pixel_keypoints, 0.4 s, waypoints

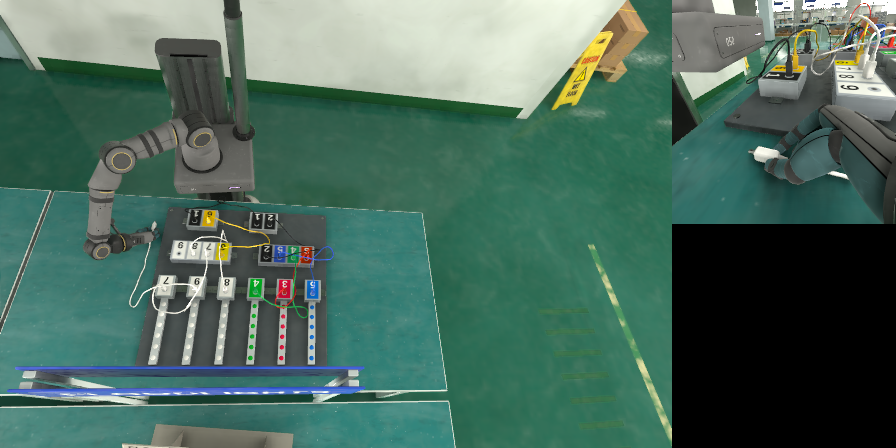R -691 20 1432, -6 -33 94, 99 12 11, 2, tips 13 28 104, 14 48 106, 6 36 61. Base. Camera 1366, 15 -46 -88

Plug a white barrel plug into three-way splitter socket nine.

R297520457305506460309507461t500508497i501491497m500500496 B500500500
